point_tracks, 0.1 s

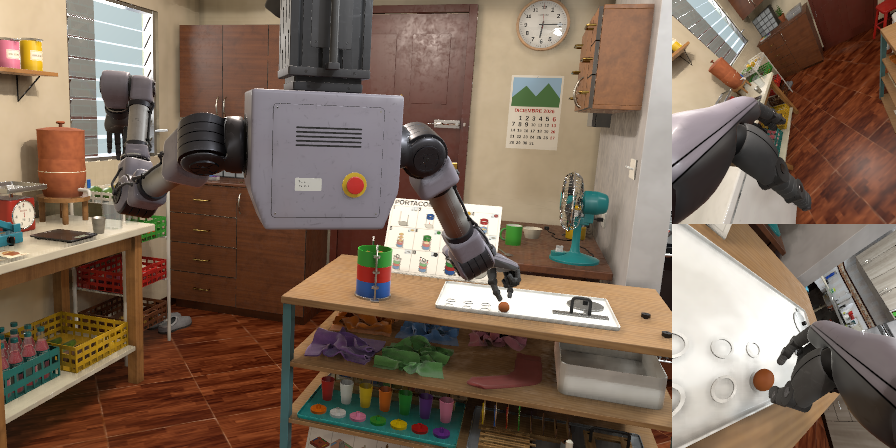R 517 217 1842, 18 98 -5, 85 -13 51, 20, tips 15 23 124, 23 71 125, 5 43 74, -11 40 66, -27 38 59. L -580 -181 1683, -4 98 18, 22 18 -96, 96, tips 15 12 123, 26 -105 124, 5 -106 125, -16 -106 122, -40 -102 103. Base. Camera 1357, 4 -98 -18
0: (496.9, 255.5, 1.848)
1: (499.9, 295.5, 1.832)
2: (509.0, 293.1, 1.852)
3: (0.015, 0.023, 0.124)
4: (0.023, 0.071, 0.125)
5: (0.005, 0.043, 0.074)
6: (-0.011, 0.040, 0.066)
7: (-0.027, 0.038, 0.059)
10: (125.8, 114.3, 1.661)
11: (124.4, 159.8, 1.627)
12: (129.0, 156.5, 1.738)
13: (0.015, 0.012, 0.123)
14: (0.026, -0.105, 0.124)
15: (0.005, -0.106, 0.125)
16: (-0.016, -0.106, 0.122)
17: (-0.040, -0.102, 0.103)
base: (0.000, 0.000, 0.000)

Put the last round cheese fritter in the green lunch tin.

0: (495.9, 261.5, 1.852)
1: (498.8, 301.5, 1.836)
2: (508.0, 299.0, 1.856)
5: (0.005, 0.044, 0.074)
10: (125.8, 114.3, 1.661)
11: (124.3, 159.7, 1.627)
12: (128.9, 156.4, 1.738)
